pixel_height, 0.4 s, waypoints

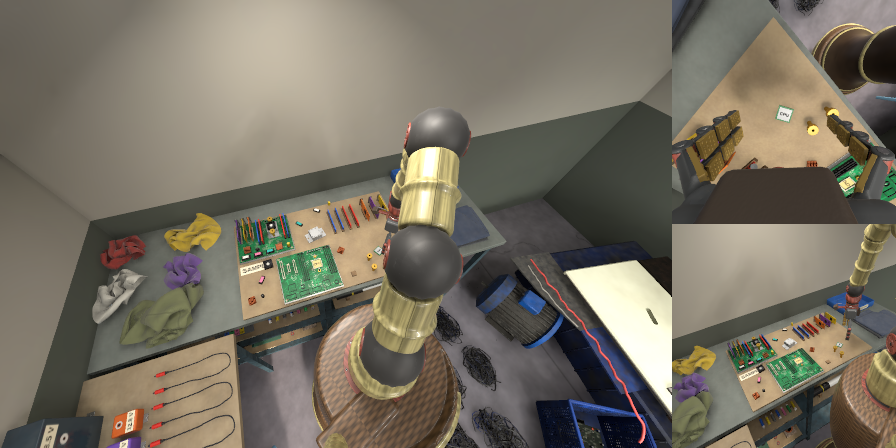R 228 922 578, 0 100 -1, -40 -1 -91, 128. Base. Camera 1044, 0 81 59, 100 0 0

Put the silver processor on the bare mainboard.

R380244068501535500449 B500500500
